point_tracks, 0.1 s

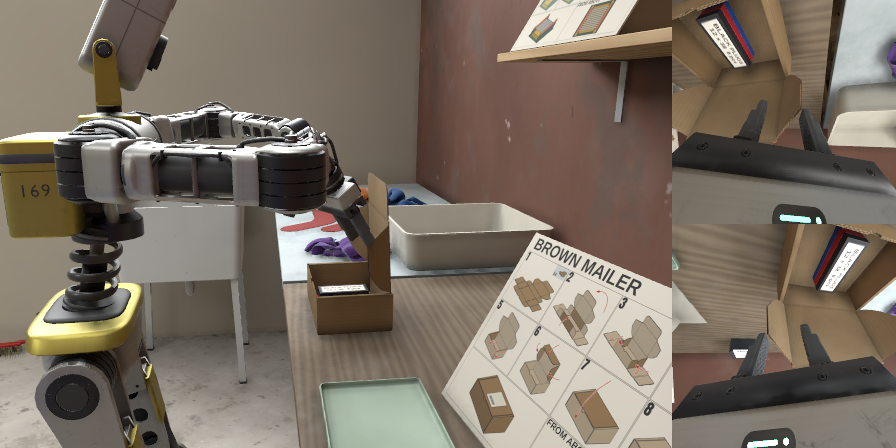R 46 24 1070, 48 76 45, -52 -16 84, 46. L 15 -37 1320, 53 85 7, 30 -26 92, 46. Base. Camera 484, 0 -97 -23
0: (328.9, 186.5, 1.017)
1: (368.6, 238.3, 1.043)
2: (349.7, 232.2, 1.098)
10: (314.5, 164.7, 1.311)
11: (345.0, 204.5, 1.350)
12: (337.1, 211.0, 1.290)
base: (0.000, 0.000, 0.000)

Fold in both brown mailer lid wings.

0: (339.8, 181.6, 0.981)
1: (380.7, 233.4, 1.021)
2: (347.3, 229.3, 1.073)
10: (319.6, 156.7, 1.344)
11: (351.3, 196.9, 1.369)
12: (332.6, 204.2, 1.307)
